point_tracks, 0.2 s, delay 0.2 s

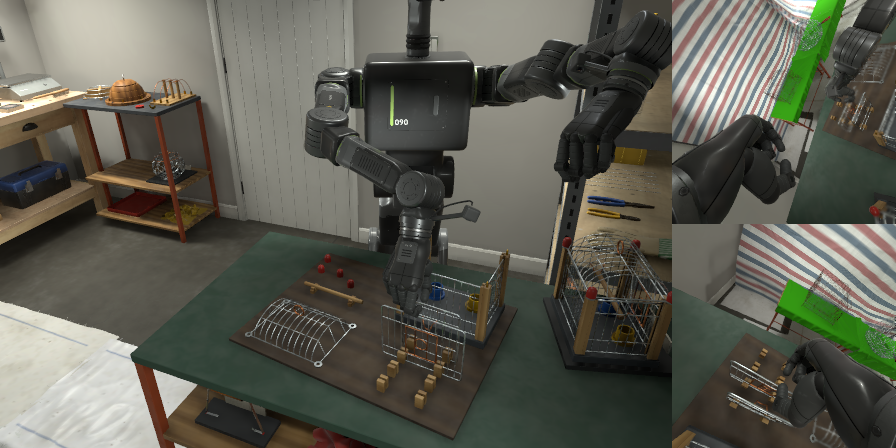R 161 159 955, 24 83 51, -52 55 -65, 4, tips 17 33 107, 18 61 108, 6 43 74, -10 40 66, -21 39 59. L 383 -64 779, 11 93 34, 89 -25 39, 5, tips 17 -33 106, 18 -61 108, 7 -44 74, -10 -41 66, -22 -39 60. Base. Camera 757, -4 -88 -47
0: (409.6, 256.9, 0.894)
1: (422.7, 302.8, 0.963)
2: (417.4, 311.3, 0.947)
3: (0.017, 0.033, 0.107)
4: (0.018, 0.061, 0.108)
5: (0.006, 0.043, 0.074)
6: (-0.010, 0.040, 0.066)
7: (-0.021, 0.039, 0.059)
10: (586.8, 103.2, 0.738)
11: (587.6, 180.1, 0.784)
12: (576.4, 183.5, 0.774)
13: (0.017, -0.033, 0.106)
14: (0.018, -0.061, 0.108)
15: (0.007, -0.044, 0.074)
16: (-0.010, -0.041, 0.066)
17: (-0.022, -0.039, 0.060)
base: (0.000, 0.000, 0.000)

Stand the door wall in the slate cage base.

0: (409.8, 259.5, 0.897)
1: (422.9, 305.3, 0.965)
2: (417.7, 313.7, 0.950)
3: (0.017, 0.033, 0.106)
5: (0.007, 0.043, 0.074)
10: (586.7, 103.0, 0.738)
11: (587.6, 179.9, 0.784)
12: (576.2, 183.4, 0.774)
16: (-0.010, -0.040, 0.065)
17: (-0.021, -0.039, 0.060)
